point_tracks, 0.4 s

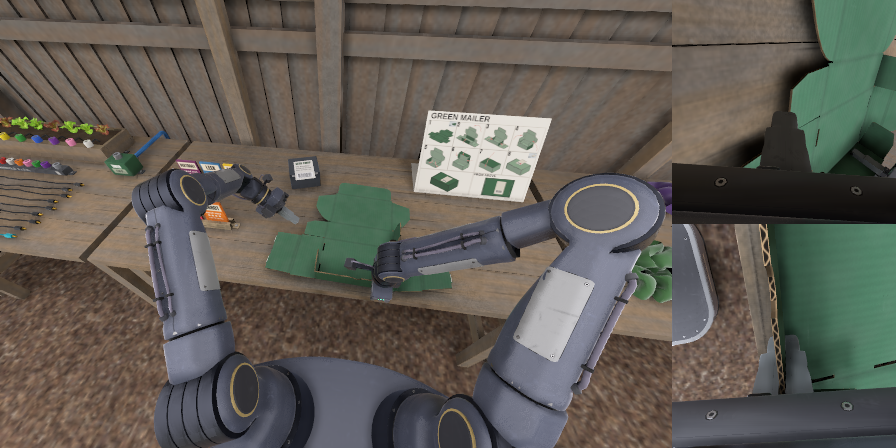R 116 181 725, -2 45 89, 16 -88 45, 2. L -141 -15 861, 70 54 46, 70 -37 -61, 0. Base. Head 8 50. Camera 701, 0 -64 -77
0: (383.1, 274.2, 0.618)
1: (374.8, 289.3, 0.720)
2: (375.4, 281.6, 0.731)
10: (264.8, 197.9, 0.805)
11: (295.6, 217.4, 0.854)
12: (292.1, 219.7, 0.867)
base: (0.000, 0.000, 0.000)
head: (0.138, 0.873)

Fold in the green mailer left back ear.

0: (387.1, 272.8, 0.610)
1: (375.8, 287.4, 0.713)
2: (376.5, 280.5, 0.722)
10: (275.7, 205.4, 0.824)
11: (305.2, 223.9, 0.874)
12: (301.6, 226.0, 0.887)
head: (0.137, 0.873)
